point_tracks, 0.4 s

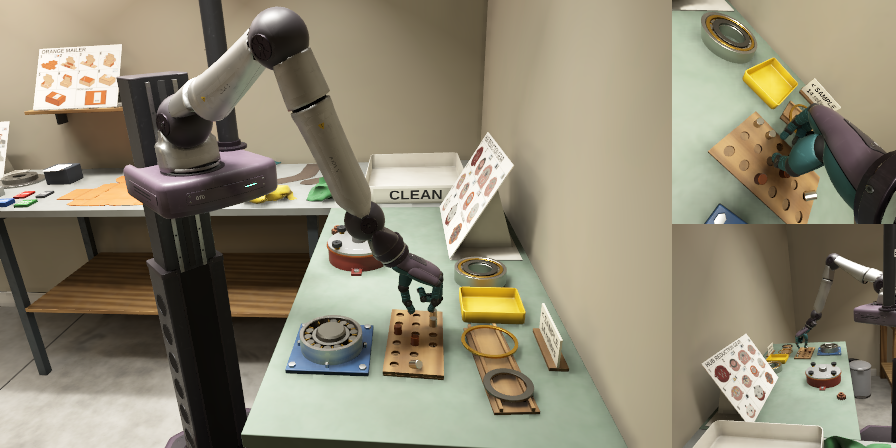R 176 171 1028, 5 93 37, 100 -7 5, 14, tips 15 27 124, 15 67 126, 6 44 74, -10 40 66, -21 39 59. Base. Camera 1461, -6 -93 -37
0: (421.0, 253.3, 0.984)
1: (412.3, 306.6, 1.028)
2: (428.4, 305.3, 1.029)
3: (0.015, 0.027, 0.124)
4: (0.015, 0.067, 0.126)
5: (0.006, 0.044, 0.074)
6: (-0.010, 0.040, 0.066)
7: (-0.021, 0.039, 0.059)
base: (0.000, 0.000, 0.000)

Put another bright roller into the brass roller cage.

0: (433.1, 258.0, 1.003)
1: (424.2, 310.2, 1.046)
2: (440.3, 309.2, 1.046)
3: (0.014, 0.026, 0.125)
4: (0.015, 0.067, 0.125)
5: (0.006, 0.044, 0.075)
